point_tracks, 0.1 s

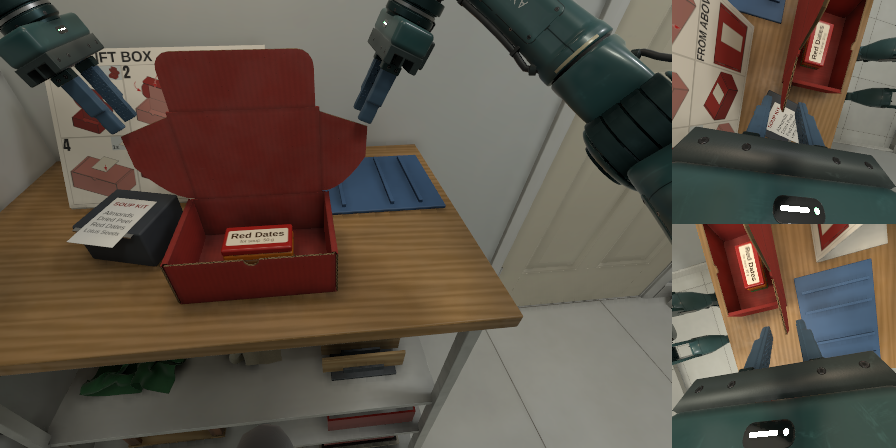R 43 -172 481, -40 73 56, -10 -64 76, 34. L -305 -150 456, 40 68 62, 10 64 -76, 34. Base. Camera 408, 0 -77 -64
0: (406.0, 19.5, 0.414)
1: (367.2, 113.9, 0.461)
2: (361.1, 100.5, 0.502)
10: (34.7, 26.2, 0.381)
11: (109.6, 124.0, 0.436)
12: (125.2, 108.9, 0.477)
base: (0.000, 0.000, 0.000)

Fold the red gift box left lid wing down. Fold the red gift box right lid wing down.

0: (396.9, 39.4, 0.427)
1: (359.9, 129.0, 0.474)
2: (354.8, 114.8, 0.515)
10: (51.6, 46.1, 0.394)
11: (122.4, 138.6, 0.449)
12: (136.5, 122.7, 0.490)
